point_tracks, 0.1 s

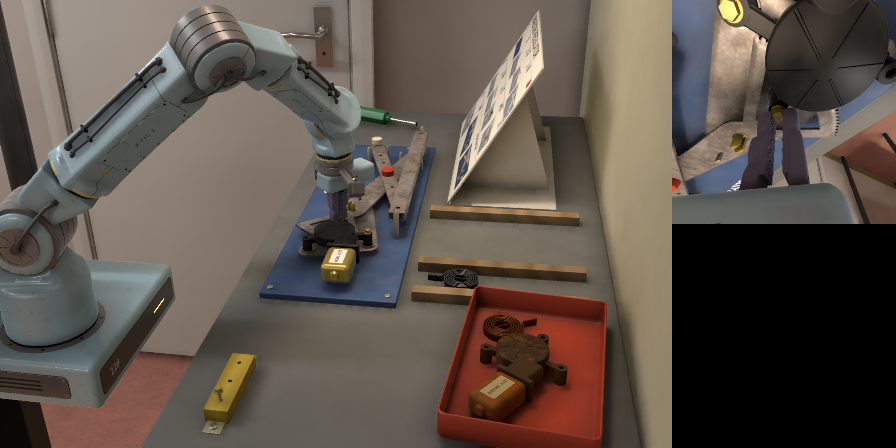R 1 -20 1522, 4 89 45, -80 30 -52, 8. Base. Camera 727, -4 -89 -46
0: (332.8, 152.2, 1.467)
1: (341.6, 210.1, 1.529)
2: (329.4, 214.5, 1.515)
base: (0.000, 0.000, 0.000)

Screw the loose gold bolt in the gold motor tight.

0: (333.2, 152.2, 1.467)
1: (340.4, 210.8, 1.527)
2: (331.3, 213.8, 1.517)
